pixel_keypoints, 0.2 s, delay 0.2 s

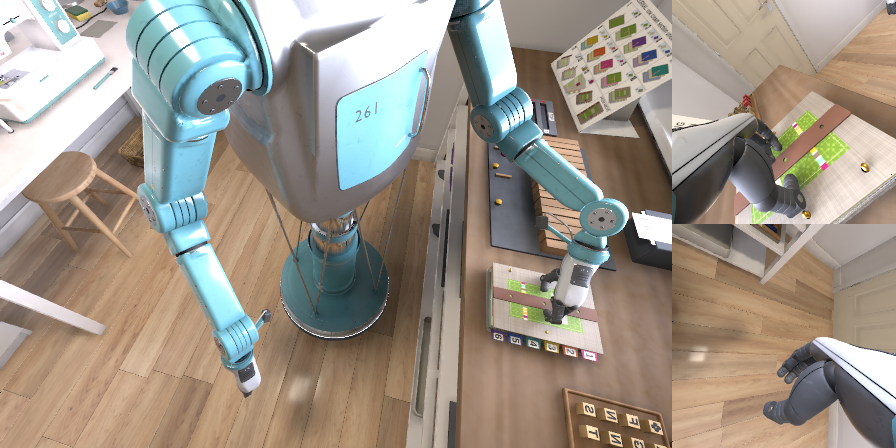R -239 361 774, -49 26 83, 40 92 -5, 40, tips 15 19 125, 21 74 125, 4 75 126. L 463 175 694, 0 55 84, 26 -81 53, 25, tips 16 -19 106, 16 -74 108, 6 -44 73. Base. Camera 1464, 0 -55 -84

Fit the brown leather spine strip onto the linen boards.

R417724500398695500408733500t500499500i500500501m500500500 L749574458711592467714626461t500500500i500500500m500500501 B500500500
